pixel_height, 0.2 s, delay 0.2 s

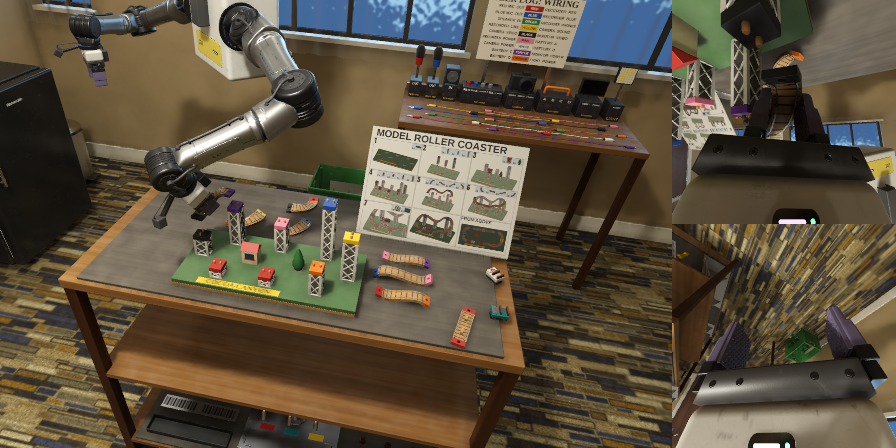R -815 574 1618, 0 100 0, -56 0 83, 94. L -282 632 941, 31 81 50, -71 -16 69, 31. Base. Camera 782, 4 58 81, 100 -6 0

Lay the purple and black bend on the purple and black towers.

R097077208 L209210133498490492469 B500500500
